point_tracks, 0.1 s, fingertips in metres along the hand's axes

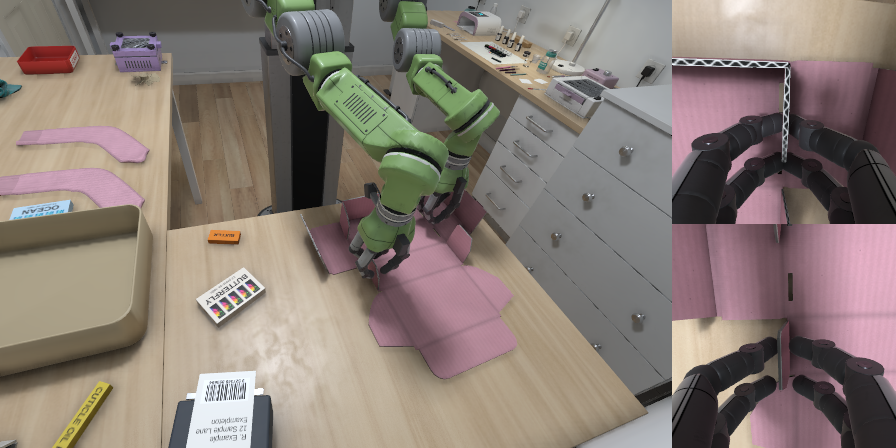R 73 75 650, -12 62 77, 92 -22 32, 7, tips 18 -11 147, 18 12 147, -18 15 147, -18 -15 147. L 229 -24 804, -9 70 71, 92 -22 32, 0, tips 18 6 145, 18 -6 146, -18 -5 145, -18 5 145. Base. Camera 566, 8 -70 -71
0: (388.1, 223.2, 0.557)
1: (366.6, 263.6, 0.645)
2: (379.0, 260.0, 0.654)
3 thumb: (0.018, -0.011, 0.147)
4 index: (0.018, 0.012, 0.147)
5 middle: (-0.018, 0.015, 0.147)
6 ring: (-0.018, -0.015, 0.147)
10: (447.4, 172.4, 0.718)
11: (434.5, 211.9, 0.807)
12: (427.6, 213.6, 0.800)
13 thumb: (0.018, 0.006, 0.145)
14 index: (0.018, -0.006, 0.146)
15 middle: (-0.018, -0.005, 0.145)
16 ring: (-0.018, 0.005, 0.145)
base: (0.000, 0.000, 0.000)

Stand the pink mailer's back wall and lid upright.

0: (388.5, 223.5, 0.556)
1: (368.7, 263.4, 0.646)
2: (377.8, 260.7, 0.653)
3 thumb: (0.018, -0.005, 0.147)
4 index: (0.018, 0.006, 0.147)
5 middle: (-0.018, 0.010, 0.147)
6 ring: (-0.018, -0.010, 0.147)
10: (446.1, 173.5, 0.723)
11: (433.6, 212.6, 0.812)
12: (426.7, 214.4, 0.805)
13 thumb: (0.018, -0.015, 0.133)
14 index: (0.018, 0.025, 0.126)
15 middle: (-0.018, 0.025, 0.125)
16 ring: (-0.018, -0.025, 0.125)
